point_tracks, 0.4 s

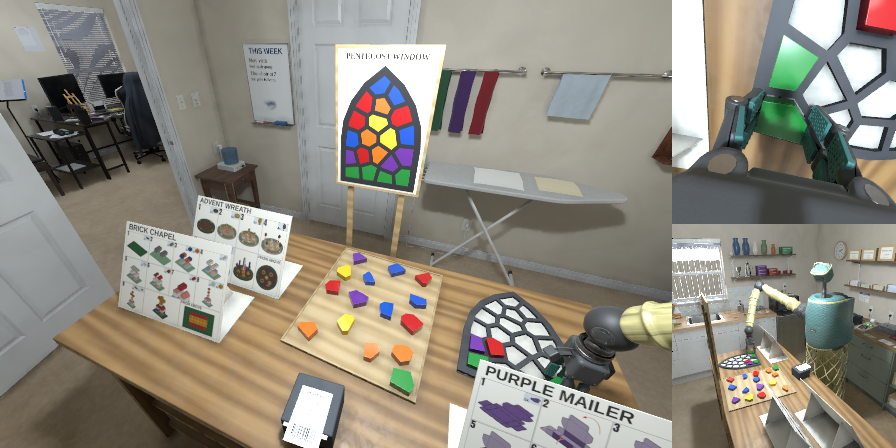R 558 404 686, -1 83 55, 43 -49 76, 61. Base. Head 0 33. Camera 1627, 0 -83 -55
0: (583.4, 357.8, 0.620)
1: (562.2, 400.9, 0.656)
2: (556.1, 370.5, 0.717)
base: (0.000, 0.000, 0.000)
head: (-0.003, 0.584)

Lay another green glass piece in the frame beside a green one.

0: (581.9, 358.9, 0.624)
1: (560.4, 399.3, 0.664)
2: (555.4, 373.3, 0.717)
head: (-0.001, 0.584)
